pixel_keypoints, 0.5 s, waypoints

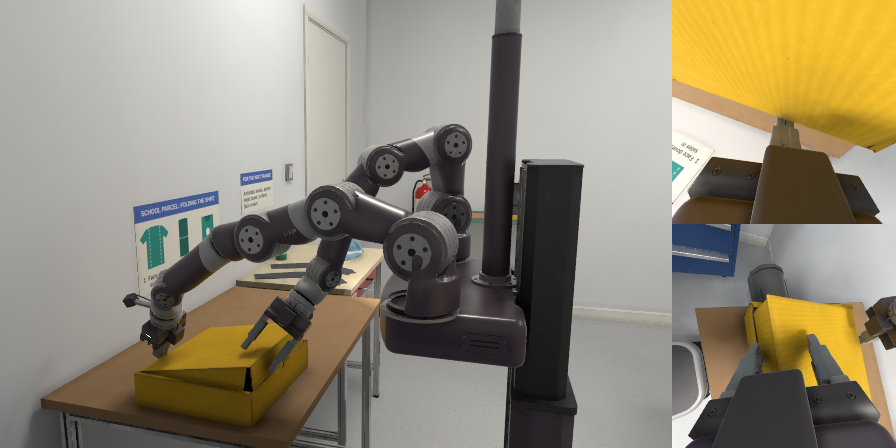R -164 282 1104, -61 77 -20, -79 -58 18, 65. L -418 304 1215, -29 76 59, -45 43 -78, 0. Base. Camera 580, 0 -99 -16

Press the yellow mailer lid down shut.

R451619502439706497409679500 L329642500321696498329685502 B500500500
